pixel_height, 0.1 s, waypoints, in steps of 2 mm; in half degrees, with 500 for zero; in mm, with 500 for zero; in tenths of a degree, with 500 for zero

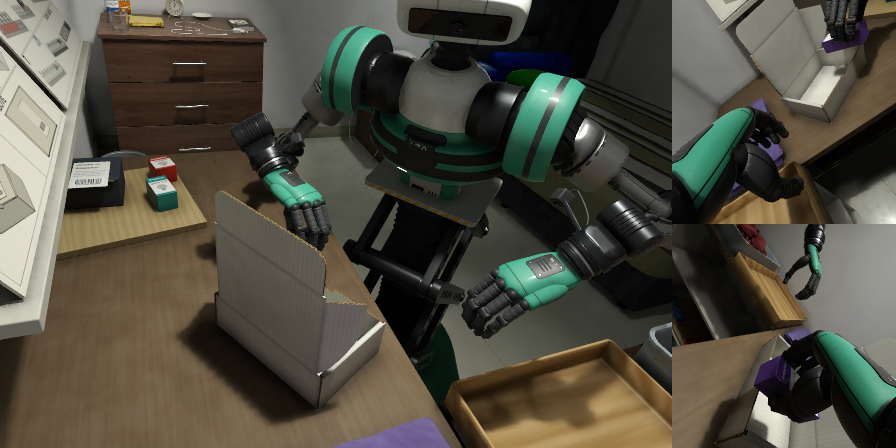R 2 507 682, 13 95 -29, 77 -28 -57, 35, tips 14 21 124, 22 71 125, 4 71 126, -13 73 122, -27 68 110. L 290 482 504, -17 98 5, 95 16 27, 57, tips 15 -11 124, 22 -84 126, 4 -83 126, -12 -83 121, -28 -85 109. Base. Camera 1402, 6 56 83, 99 -11 0

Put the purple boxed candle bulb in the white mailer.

R314261443495499500486t500513498i500494499m500496499r500497499l500500500 L490314460500500500499t500500500i500500500m501500499r500500500l499500500 B500500500
